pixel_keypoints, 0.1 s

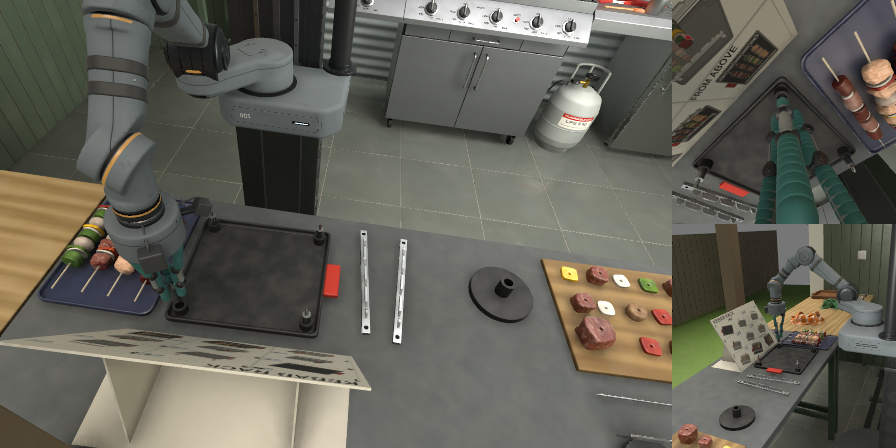R -295 117 696, -9 67 73, -99 -14 1, 15. Base. Camera 1499, 9 -67 -73

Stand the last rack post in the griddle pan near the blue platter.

R323541514346603513331600513 B500500500
